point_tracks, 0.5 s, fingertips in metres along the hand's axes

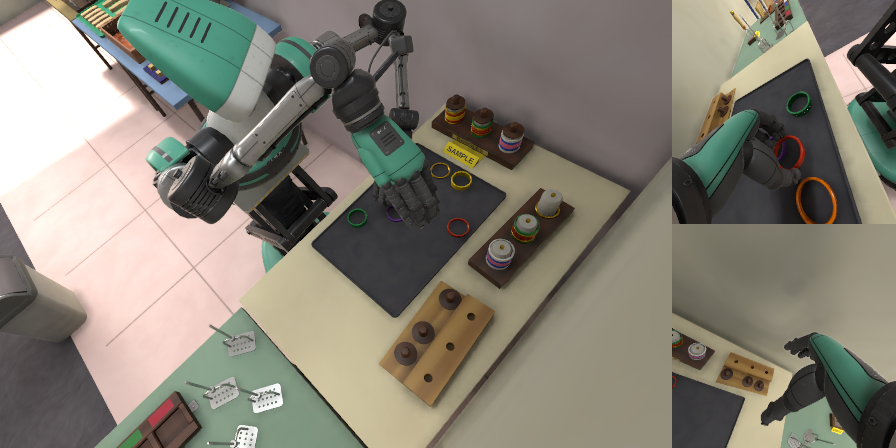R 110 -56 612, 20 49 85, 60 62 -50, 96, tips 15 -12 123, 21 106 124, 4 106 125, -13 107 122, -28 104 102. L 148 -96 1127, 18 49 85, 46 -81 37, 53, tips 15 -12 125, 22 -80 126, 4 -80 125, -12 -74 122, -28 -75 109. Base. Camera 985, -20 -49 -85
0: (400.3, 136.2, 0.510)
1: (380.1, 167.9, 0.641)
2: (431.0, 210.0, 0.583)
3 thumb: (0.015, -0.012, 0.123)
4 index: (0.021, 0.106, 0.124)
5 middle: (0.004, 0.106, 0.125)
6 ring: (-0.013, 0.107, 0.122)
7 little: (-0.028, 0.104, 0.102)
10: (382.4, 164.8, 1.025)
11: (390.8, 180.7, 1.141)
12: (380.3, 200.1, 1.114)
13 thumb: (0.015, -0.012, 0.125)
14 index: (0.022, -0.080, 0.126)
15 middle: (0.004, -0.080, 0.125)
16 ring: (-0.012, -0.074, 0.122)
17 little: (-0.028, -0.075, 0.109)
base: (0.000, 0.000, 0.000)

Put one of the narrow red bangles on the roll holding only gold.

0: (400.8, 136.6, 0.510)
1: (380.5, 168.2, 0.641)
2: (431.4, 210.3, 0.583)
10: (428.0, 159.8, 0.962)
11: (427.6, 178.8, 1.078)
12: (426.5, 196.3, 1.050)
13 thumb: (0.015, -0.016, 0.124)
14 index: (0.021, -0.077, 0.126)
15 middle: (0.004, -0.078, 0.126)
17 little: (-0.027, -0.076, 0.109)
